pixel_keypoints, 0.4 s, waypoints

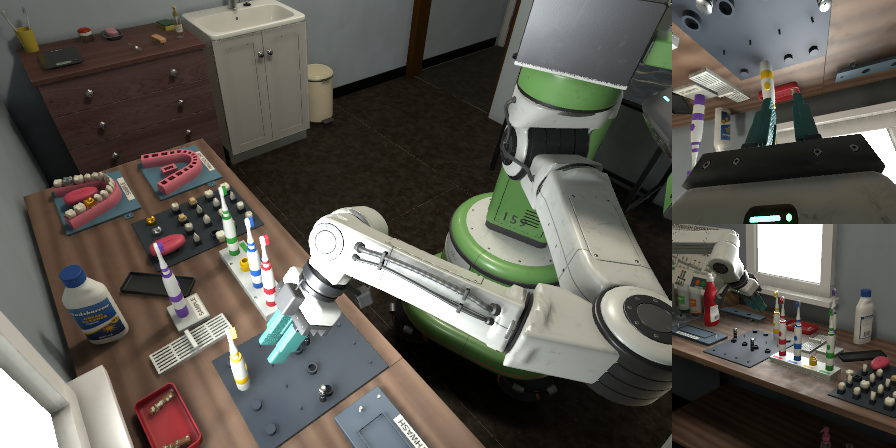R -95 189 652, -55 78 30, 49 59 -65, 25. Camera 711, 1 -73 -68

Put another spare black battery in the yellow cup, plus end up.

R508564659462631627476657636
